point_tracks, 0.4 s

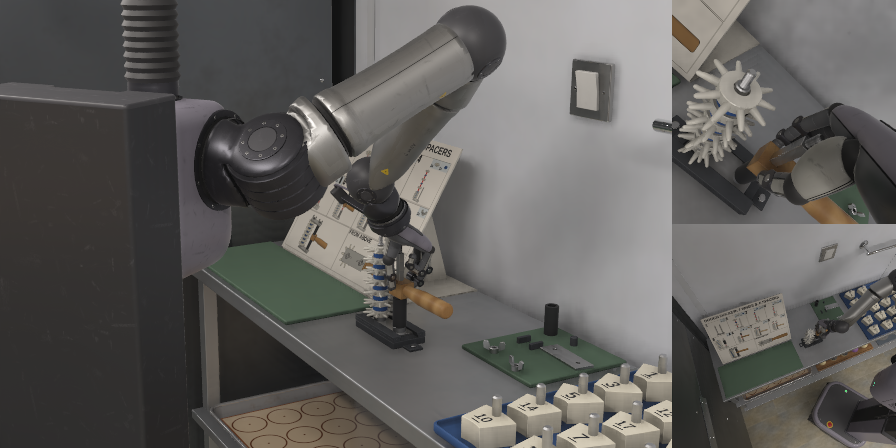R 102 91 1583, -15 92 36, 87 -5 49, 18, tips 12 23 104, 19 54 105, 5 54 105, -9 36 47. Base. Camera 593, 0 -97 -26
0: (414.4, 209.8, 1.540)
1: (390.2, 282.3, 1.574)
2: (410.9, 280.5, 1.592)
3: (0.012, 0.023, 0.104)
4: (0.019, 0.054, 0.105)
5: (0.005, 0.054, 0.105)
6: (-0.009, 0.036, 0.047)
base: (0.000, 0.000, 0.000)

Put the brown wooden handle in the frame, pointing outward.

0: (414.3, 212.1, 1.541)
1: (394.2, 284.2, 1.578)
2: (407.1, 283.0, 1.590)
3: (0.015, 0.050, 0.093)
4: (0.017, 0.039, 0.100)
5: (0.004, 0.039, 0.098)
